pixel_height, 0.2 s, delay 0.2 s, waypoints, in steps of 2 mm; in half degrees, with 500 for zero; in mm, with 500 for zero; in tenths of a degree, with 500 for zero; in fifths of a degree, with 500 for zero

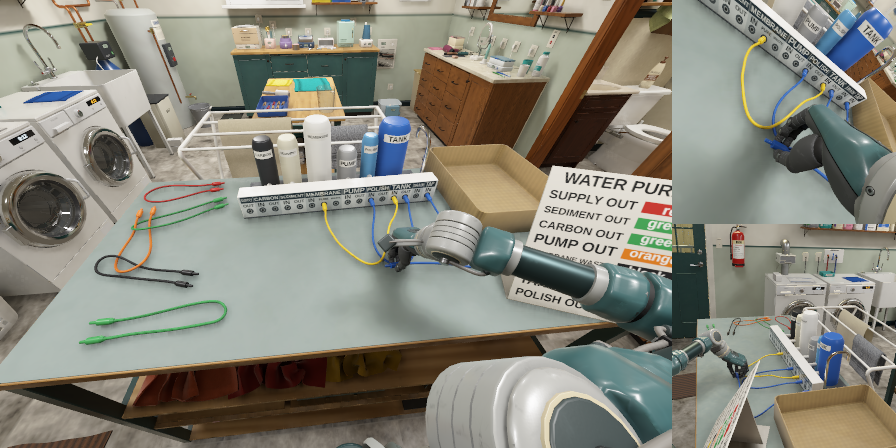R 148 483 376, -7 100 -1, -12 0 99, 9, tips 15 35 124, 23 58 126, 6 59 125, -10 41 58, -21 41 53. Base. Head -36 43. Camera 1379, 0 68 73, 100 0 0

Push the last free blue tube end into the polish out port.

R413241458499554501491t502521492i499491497m500491496r500500499l500501498 B500500500 E503500
